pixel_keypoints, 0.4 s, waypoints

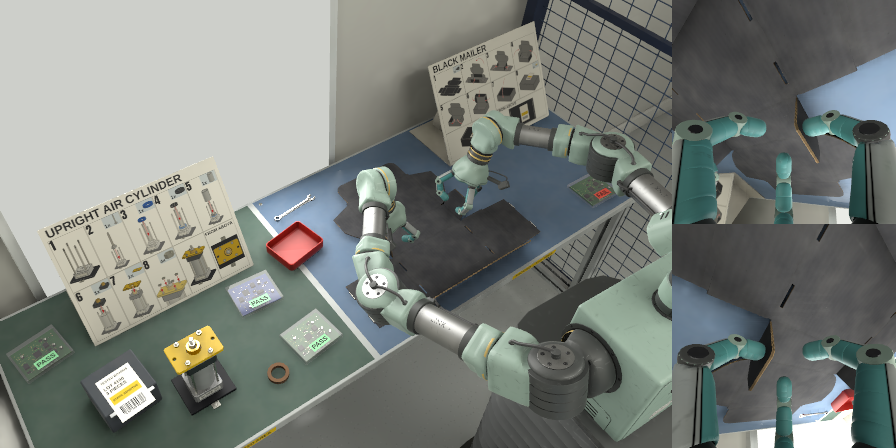R 316 -51 1733, -27 76 59, -78 18 -60, 45, tips 0 -31 133, 27 15 133, -26 15 132. L 148 33 1652, 25 50 83, -79 60 -12, 44, tips 0 31 133, 26 -15 132, -26 -15 132. Base. Camera 1318, 2 -67 -75

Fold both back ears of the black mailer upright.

R621428492612479493594486489t500501500i500500500m500500500 L563472514563517514581498512t500498499i500500500m500500500 B500500500
